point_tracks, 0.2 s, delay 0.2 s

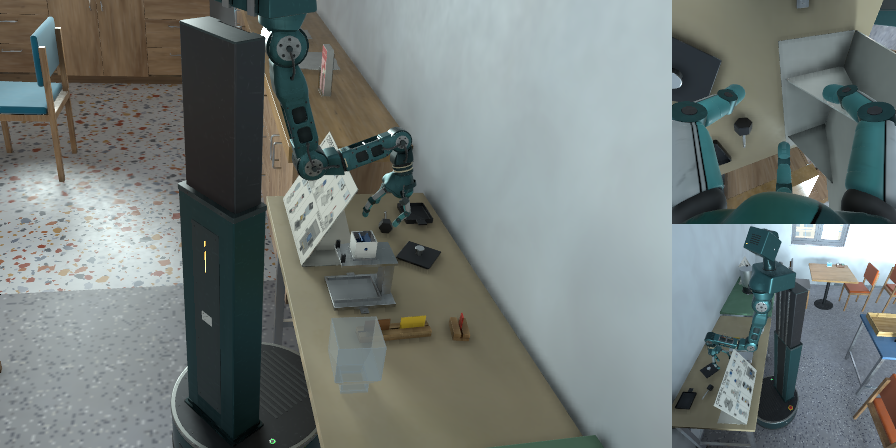R 135 -38 1944, -44 71 55, -81 -58 9, 100, tips 0 -59 153, 51 29 153, -51 29 153. Base. Camera 1114, 8 -85 -51
0: (398.5, 181.5, 1.877)
1: (395.2, 222.0, 1.938)
2: (363.0, 199.3, 1.949)
3: (0.000, -0.059, 0.153)
4: (0.051, 0.029, 0.153)
5: (-0.051, 0.029, 0.153)
base: (0.000, 0.000, 0.000)

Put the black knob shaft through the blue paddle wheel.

0: (402.1, 183.8, 1.966)
1: (399.1, 219.1, 2.045)
2: (367.0, 200.2, 2.034)
3: (0.000, -0.058, 0.153)
